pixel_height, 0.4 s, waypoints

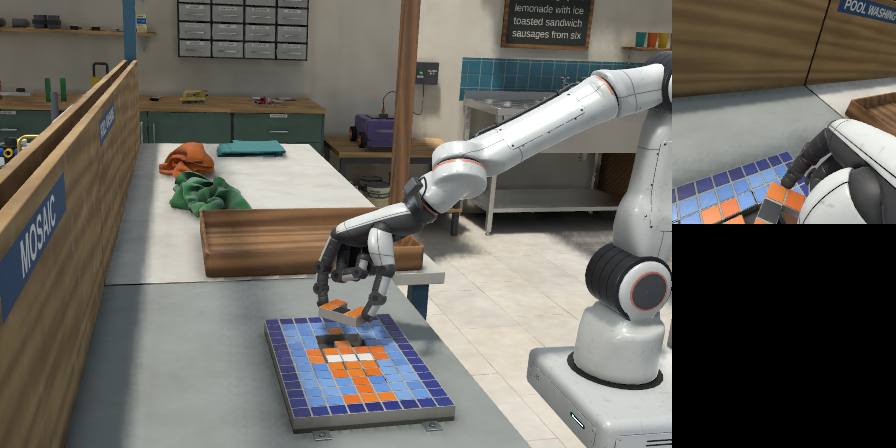R 35 455 1136, -21 93 -30, -82 0 58, 47, tips 21 20 177, 22 112 178, 9 64 89, -14 61 79, -31 60 72. Base. Camera 549, 1 27 96, 100 -4 0

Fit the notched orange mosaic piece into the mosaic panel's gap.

R344297103499535500485t503531495i503471495m500500500r500500500l501500501
